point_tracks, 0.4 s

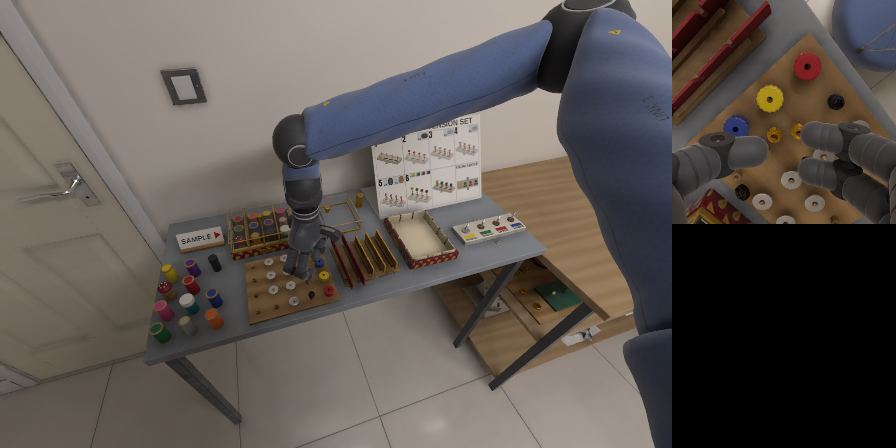R -66 108 734, 0 72 69, -46 61 -64, 23, tips 0 -23 159, 15 22 160, -15 22 160. Base. Head 4 43. Camera 659, 0 -73 -69
0: (306.9, 232.2, 0.651)
1: (314.2, 258.2, 0.748)
2: (305.9, 269.7, 0.720)
3: (0.000, -0.023, 0.159)
4: (0.015, 0.022, 0.160)
5: (-0.015, 0.022, 0.160)
base: (0.000, 0.000, 0.000)
head: (0.073, 0.755)

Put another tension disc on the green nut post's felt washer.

0: (267.7, 246.7, 0.637)
1: (280.1, 271.3, 0.733)
2: (270.2, 283.5, 0.705)
5: (-0.015, 0.023, 0.160)
head: (0.072, 0.754)
